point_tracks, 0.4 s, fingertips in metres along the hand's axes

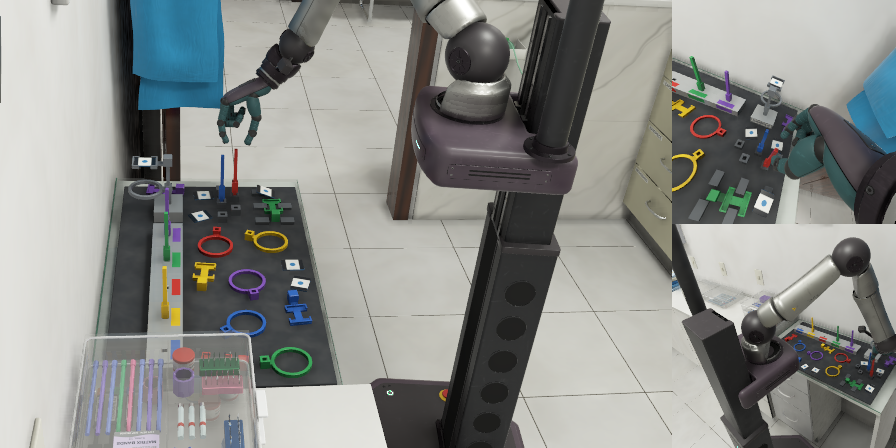R -214 -186 1841, -10 96 25, -99 -7 -14, 18, tips 15 24 124, 15 70 126, 6 43 74, -10 40 66, -22 39 60. Base. Camera 1812, 9 -84 -54
0: (239.9, 81.4, 1.811)
1: (244.8, 137.8, 1.844)
2: (227.1, 136.4, 1.838)
3 thumb: (0.015, 0.024, 0.124)
4 index: (0.015, 0.070, 0.126)
5 middle: (0.006, 0.043, 0.074)
6 ring: (-0.010, 0.040, 0.066)
7 little: (-0.022, 0.039, 0.060)
base: (0.000, 0.000, 0.000)

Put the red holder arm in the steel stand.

0: (239.3, 83.1, 1.811)
1: (243.9, 139.5, 1.844)
2: (227.1, 138.2, 1.839)
3 thumb: (0.015, 0.026, 0.124)
4 index: (0.015, 0.068, 0.125)
7 little: (-0.021, 0.039, 0.059)
